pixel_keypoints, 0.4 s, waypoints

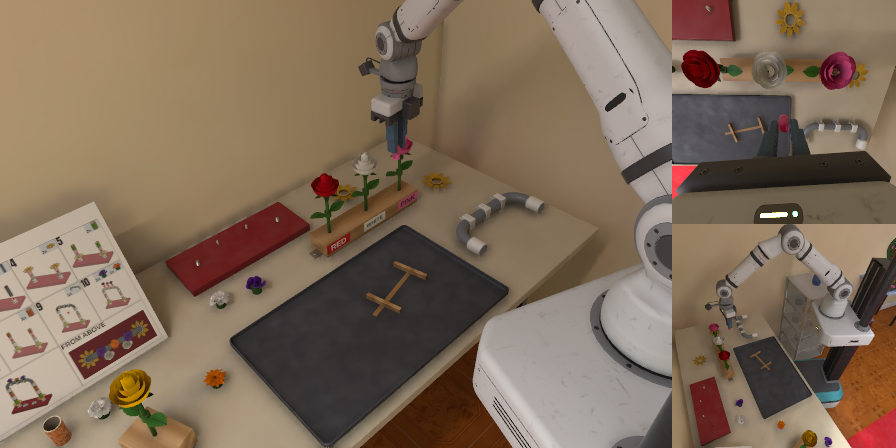R 128 -168 1124, 5 77 64, 68 -49 54, 16. Base. Camera 1553, -6 -77 -63

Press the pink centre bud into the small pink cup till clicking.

R560272570555351568563345563 B500500500
